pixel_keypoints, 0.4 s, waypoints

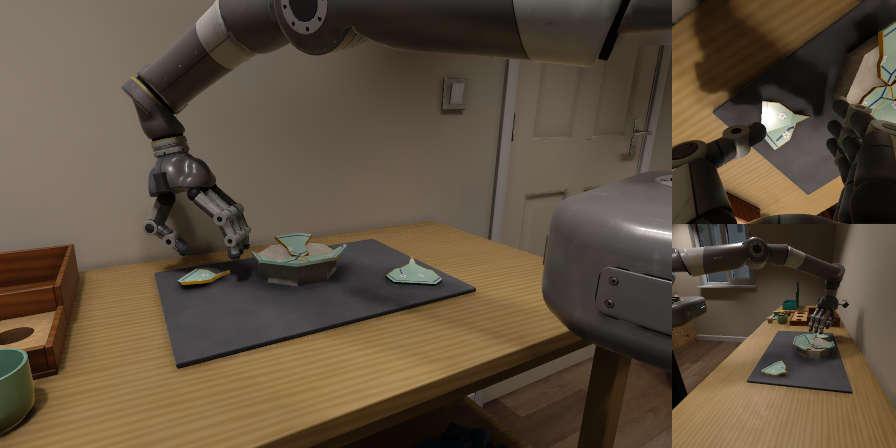R -251 47 755, 21 95 22, 97 -17 -19, 82, tips 0 -34 158, 30 72 178, 0 71 178, -30 76 178. Base. Camera 299, 0 -97 -25

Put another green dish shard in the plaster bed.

R348473511340570512392559513t500500499i500499500m500500500r500494500 B500500500
